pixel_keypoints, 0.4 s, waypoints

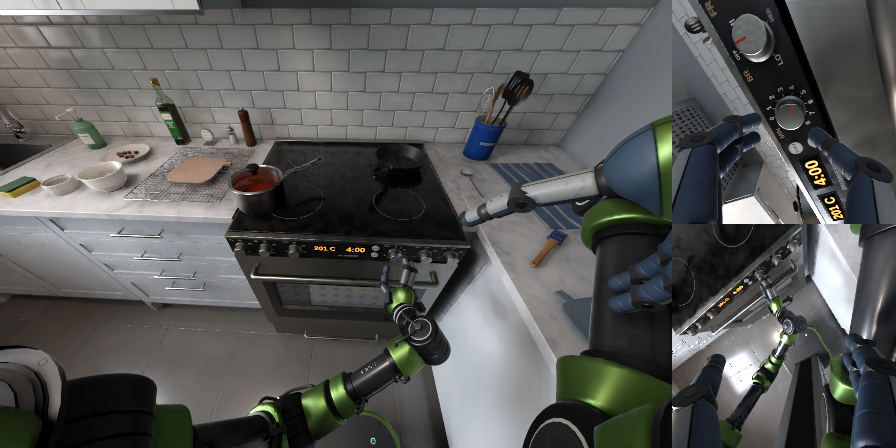R 210 28 224, -6 50 87, 85 49 -22, 126, tips 0 -75 146, 12 74 147, -12 74 147. L 178 121 674, 9 -73 67, -51 55 66, 52, tips 0 36 145, 12 -33 147, -12 -33 146. Camera 1431, 0 -71 -70

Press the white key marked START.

R882408500636486501790599500 L543608498540551480557541450t500501501i500498500m500497500
